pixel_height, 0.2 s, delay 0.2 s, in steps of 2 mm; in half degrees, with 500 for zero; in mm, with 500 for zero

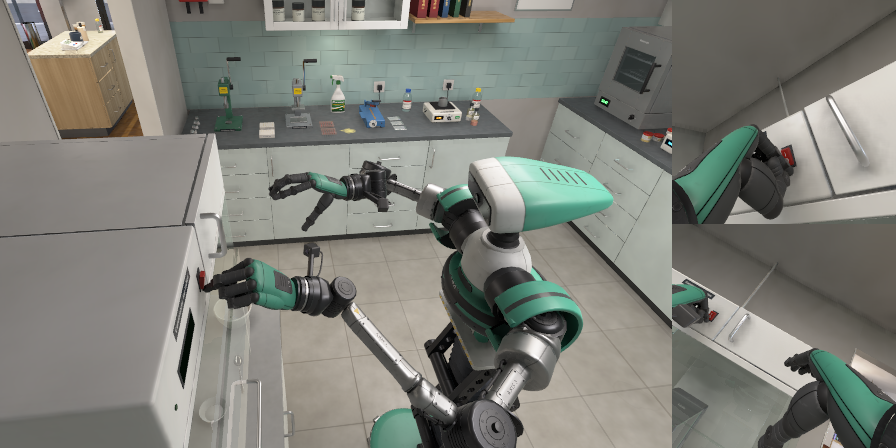R -92 544 791, -77 53 -35, -52 -84 -14, 96, tips 15 -12 123, 21 106 124, 4 106 125, -12 107 121, -28 104 102. L -199 495 493, -97 21 -14, 17 94 29, 0, tips 21 -43 80, 18 -44 123, 6 -43 74, -10 -40 66, -23 -39 60. Camera 2081, 1 59 81, 100 -2 0

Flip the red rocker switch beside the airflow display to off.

R291210768t500500500i500500500m500500500r500500500 L245287793500500500500t500499500i499497501m500499500r500500500l500500500
